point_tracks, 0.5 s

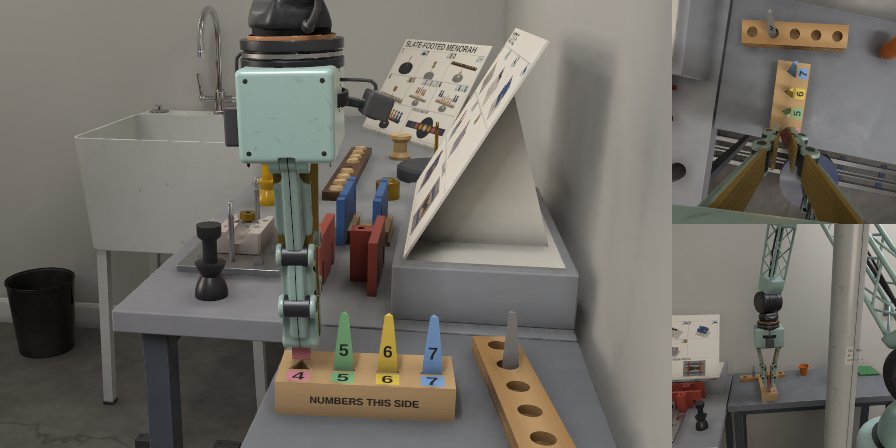R -33 90 733, 2 96 29, -8 29 -95, 14. Camera 375, 1 -96 -28
0: (296.7, 195.8, 0.698)
1: (303.1, 310.0, 0.749)
2: (298.8, 324.5, 0.716)

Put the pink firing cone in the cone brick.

0: (295.6, 204.6, 0.700)
1: (301.2, 320.7, 0.744)
2: (298.6, 329.5, 0.725)
